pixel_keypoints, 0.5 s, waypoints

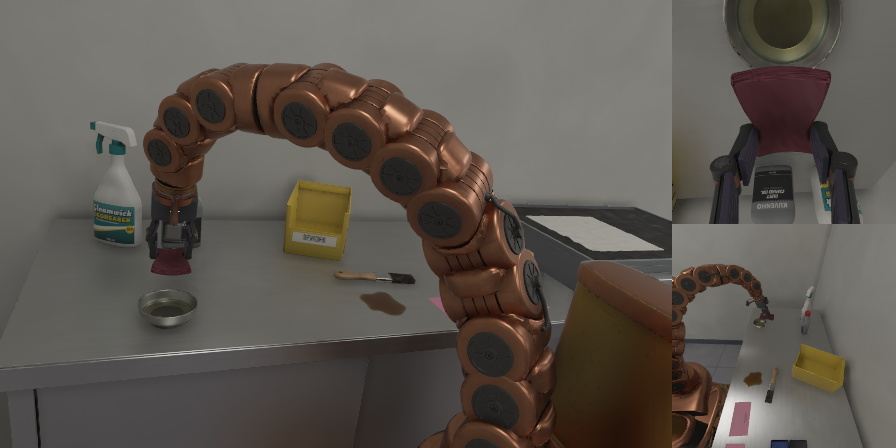R -294 45 909, -25 76 60, -94 -3 -34, 45. Camera 493, 14 -93 -33

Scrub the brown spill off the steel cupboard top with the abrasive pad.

R414461542424539535391537543
